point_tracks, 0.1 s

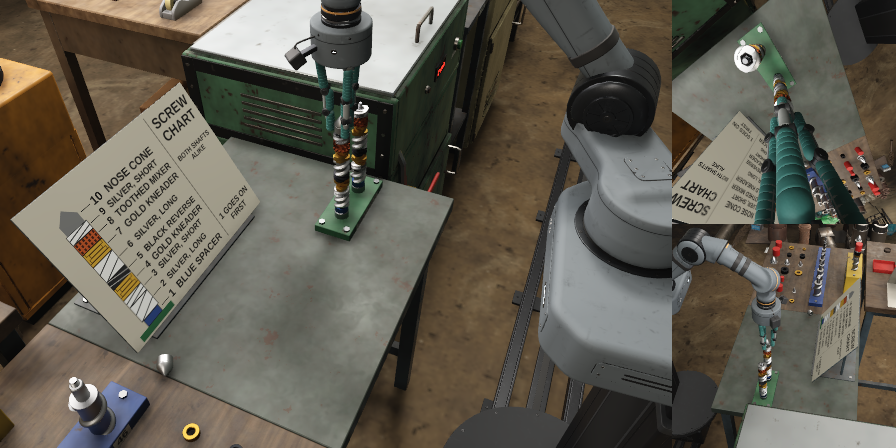R 11 -182 1032, 1 71 70, 97 16 -18, 26. Base. Camera 841, -1 -71 -70
0: (340.4, 63.6, 0.948)
1: (328.6, 122.0, 1.036)
2: (353.0, 125.1, 1.028)
base: (0.000, 0.000, 0.000)

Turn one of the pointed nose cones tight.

0: (340.3, 63.6, 0.948)
1: (332.2, 119.9, 1.041)
2: (349.5, 127.4, 1.023)
